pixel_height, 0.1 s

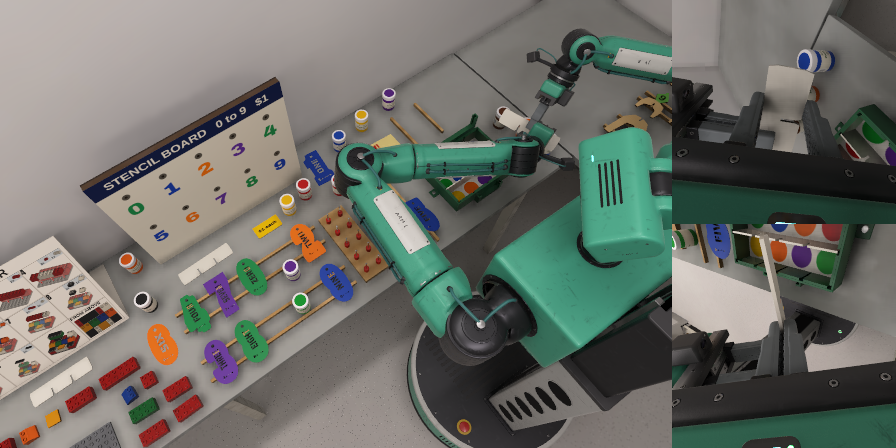R 444 1024 782, -37 82 -43, 52 57 63, 2. L 464 1031 742, 52 56 64, -37 83 -43, 39. Base. Camera 1221, -6 89 45, 100 7 0

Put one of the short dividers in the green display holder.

R531124196500500500498 L541138190500500500513 B500500500
